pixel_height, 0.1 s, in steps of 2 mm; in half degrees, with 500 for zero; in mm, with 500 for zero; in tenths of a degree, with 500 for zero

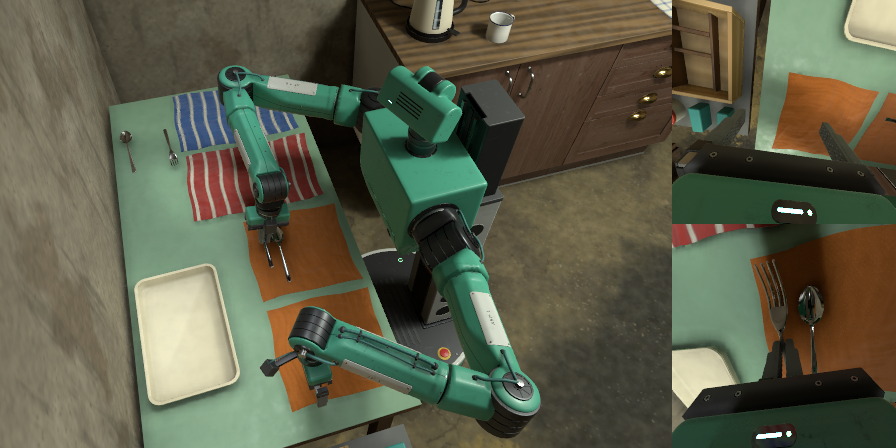R -171 1270 896, -16 99 -5, 94 16 30, 6. L -23 1134 448, 0 100 0, -31 0 95, 110. Base. Camera 2139, 2 80 60, 100 -2 0

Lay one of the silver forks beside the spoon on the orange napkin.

R272241428500500500498 L312374502500500500500 B500500500
